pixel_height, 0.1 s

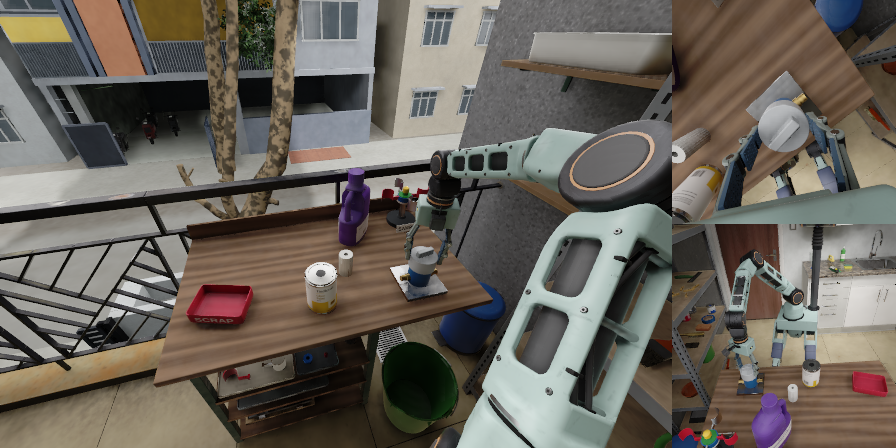R 255 527 556, -1 100 0, 98 1 -22, 75. Base. Camera 642, 0 60 80, 100 0 0

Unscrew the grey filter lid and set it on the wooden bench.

R423253118500491500491 B500500500
